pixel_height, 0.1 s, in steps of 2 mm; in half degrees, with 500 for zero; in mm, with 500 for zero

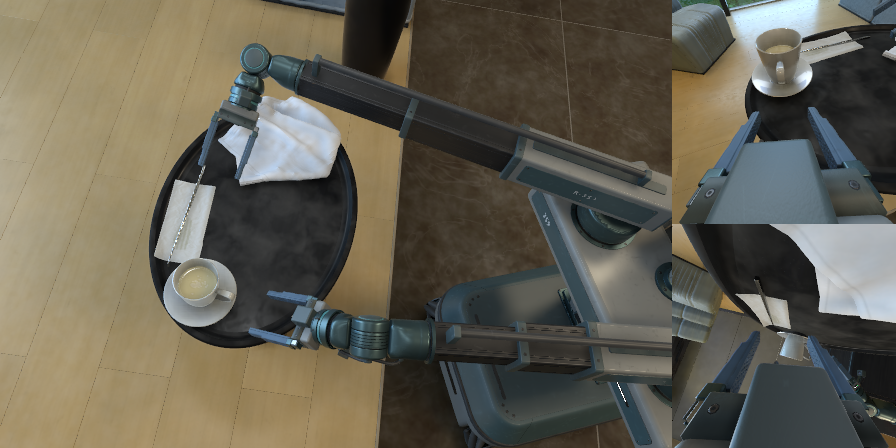R -147 1021 620, -30 53 -79, 95 18 -24, 70. L -33 1029 299, -76 57 31, 38 0 92, 70. Camera 1745, 9 90 43, 99 -10 0

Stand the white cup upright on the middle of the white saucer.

done
